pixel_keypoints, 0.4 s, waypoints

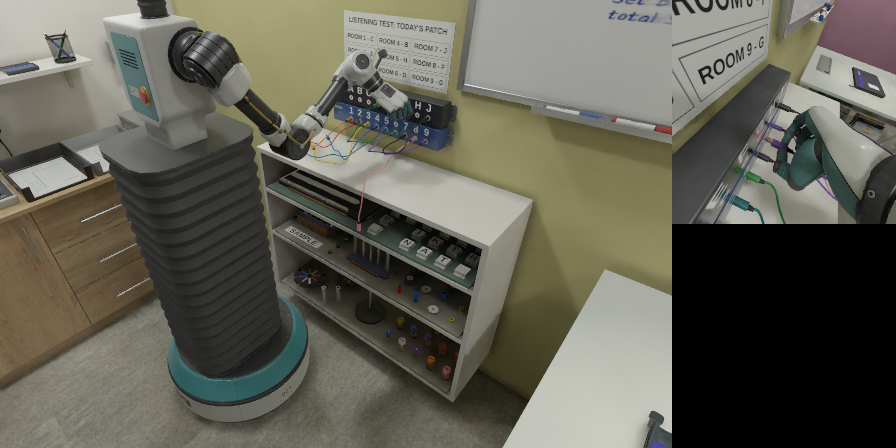R 208 -338 1344, 28 57 78, 77 36 -53, 0, tips 19 35 106, 19 56 108, 6 45 62, -10 43 56, -22 42 50. Base. Camera 1549, -3 -81 -58

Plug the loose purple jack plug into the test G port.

R559296504563341502566342506t502509496i502490494m500500500r499500499l500500500 B500500500
